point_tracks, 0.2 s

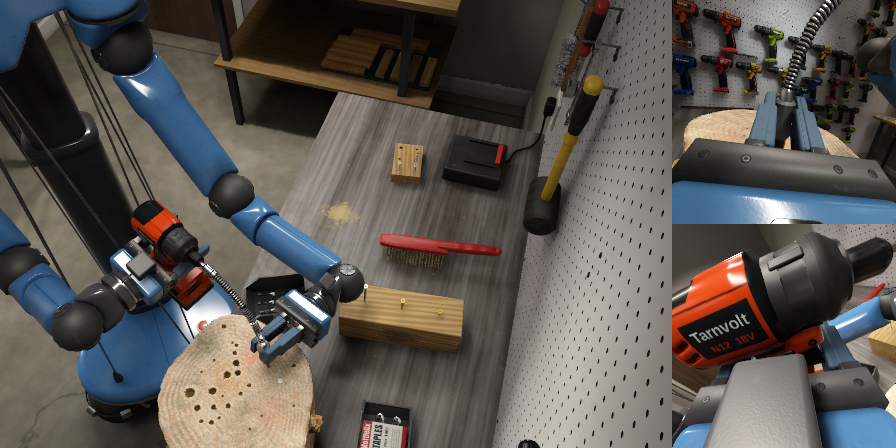R -256 20 1011, 64 -62 44, 72 68 -9, 67. L -122 211 1001, -63 43 -65, -76 -50 40, 21. Base. Camera 1214, -2 -59 -80
0: (129.7, 281.3, 0.958)
1: (167.9, 217.3, 1.015)
2: (203.6, 252.2, 1.007)
10: (309.4, 310.2, 1.078)
11: (254.5, 340.4, 1.009)
12: (271.7, 354.6, 0.992)
base: (0.000, 0.000, 0.000)

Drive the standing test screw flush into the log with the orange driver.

0: (129.1, 279.2, 0.952)
1: (168.3, 215.6, 1.010)
2: (202.9, 249.7, 1.002)
10: (309.4, 308.1, 1.075)
11: (258.5, 342.5, 1.003)
12: (267.0, 349.5, 0.995)
